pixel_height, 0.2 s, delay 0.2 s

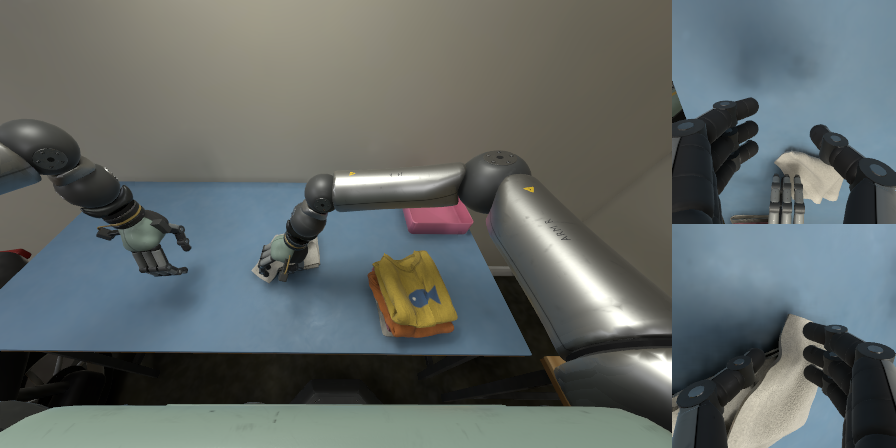R -164 563 325, -45 89 0, -89 -45 1, 35, tips 0 -27 145, 23 26 147, 0 26 147, -23 26 147. L -391 477 305, 14 99 1, 0 -1 100, 48, tips 0 34 145, 23 -32 147, 0 -32 147, -23 -32 147. Base. Head 0 49. Camera 602, 0 75 66, 100 0 0

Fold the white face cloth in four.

R277268035500500500499t500500500i500501500m500501500r500500500 L178257124500500500501t500500500i500500500m500500500r500500500 B500500500 E501500
